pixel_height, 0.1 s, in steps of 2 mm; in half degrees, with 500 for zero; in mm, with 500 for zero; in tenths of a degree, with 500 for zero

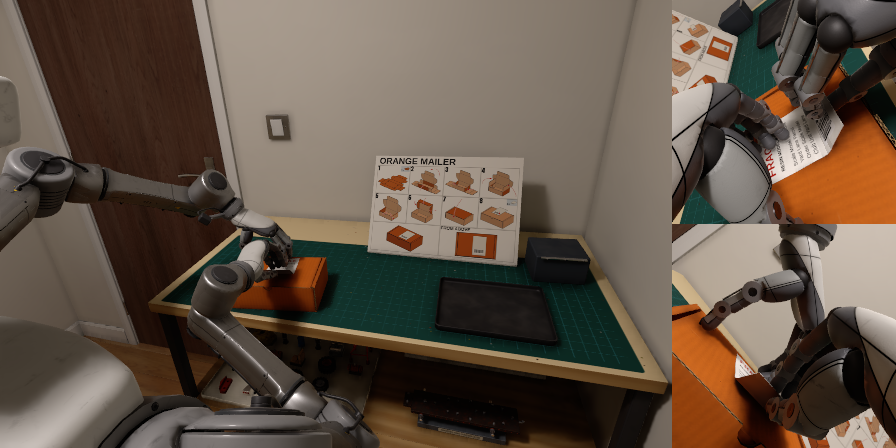R -186 471 803, 37 73 58, 0 -62 78, 4, tips 17 42 133, 23 61 134, 7 63 136, -11 59 130. L -217 485 872, 2 100 1, -100 2 3, 82, tips 11 -1 134, 25 -100 136, 6 -99 135, -11 -101 132. Base. Camera 1419, -3 41 91, 100 7 0

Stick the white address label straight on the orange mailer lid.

R273268473483500503502t500498500m500500500r500499500 L266265460498500500485t501493501i500500500m500498502r500500500 B500500500
